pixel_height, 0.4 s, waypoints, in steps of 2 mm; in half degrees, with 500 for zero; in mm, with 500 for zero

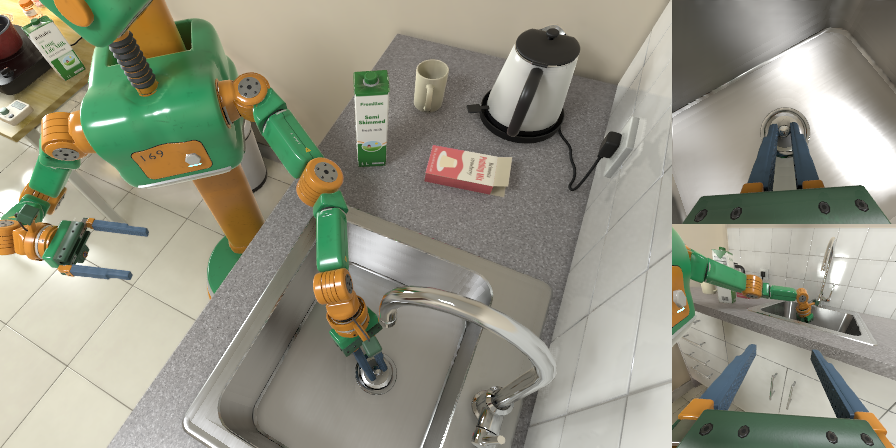R -425 637 353, 98 19 -8, -7 -3 -100, 80. L 14 808 175, 28 88 -37, -80 1 -60, 17. Camera 1500, -6 85 53, 100 8 0

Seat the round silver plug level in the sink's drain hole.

R132252431500500500500 L375368344500500500483
